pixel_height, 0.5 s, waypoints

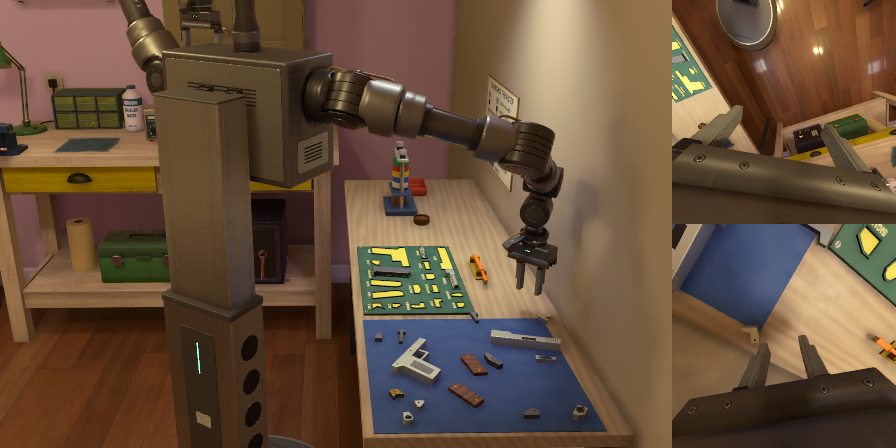R 484 800 1625, 1 100 0, -72 0 70, 40. L -387 285 2121, 0 100 0, -84 0 55, 110. Base. Camera 863, 0 36 93, 100 0 0

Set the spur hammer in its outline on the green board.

R544306032500513492500 L202052578 B500500500
